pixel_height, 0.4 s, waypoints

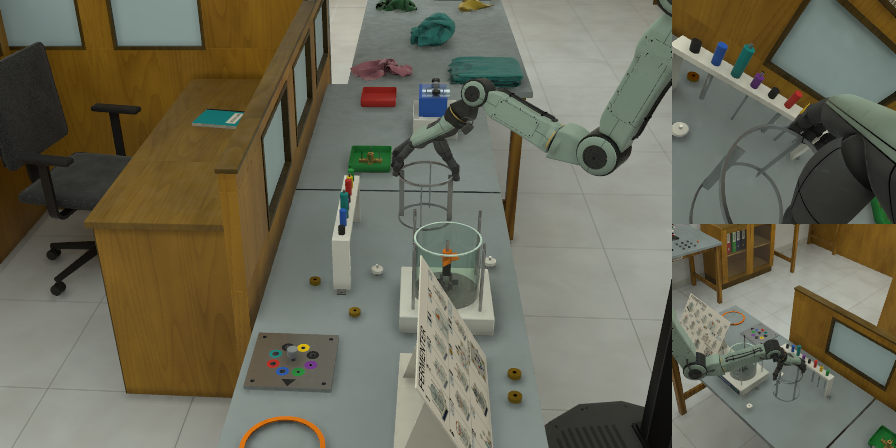R 212 927 1912, 0 100 0, -96 0 28, 115, tips 19 -22 142, 27 136 142, 5 137 143, -17 132 142. Base. Camera 1151, -1 49 87, 100 3 0

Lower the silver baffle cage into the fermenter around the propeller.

R425170233500500500500t498514504i500491503m500493501r501497500 B500500500
